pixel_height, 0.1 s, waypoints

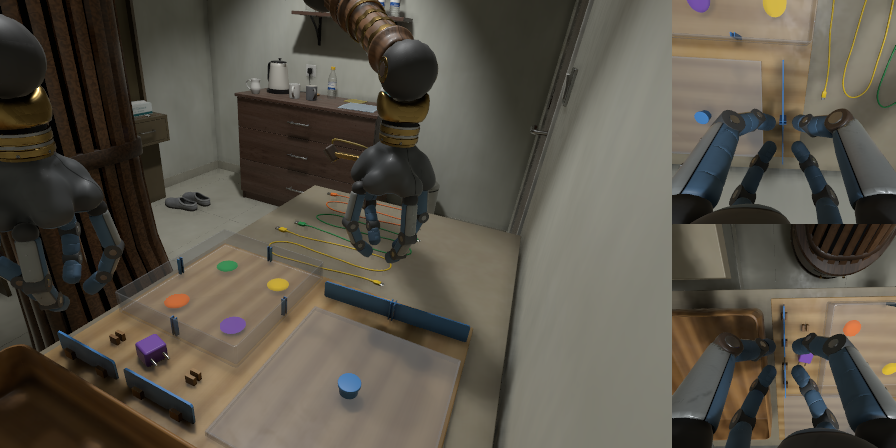R -341 331 432, 0 100 0, 95 0 30, 40, tips 0 -30 179, 29 0 179, 0 29 179, -29 0 179. L 104 329 591, 0 100 0, -37 0 93, 40, tips 0 30 179, 30 0 179, 0 -30 179, -29 0 179. Base. Camera 483, 3 45 89, 100 -7 0

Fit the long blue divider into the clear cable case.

R066290142500499500501i501500500m500501500r499500500 L381249143500500500499t500500500i500500500m500500500r500500500 B500500500
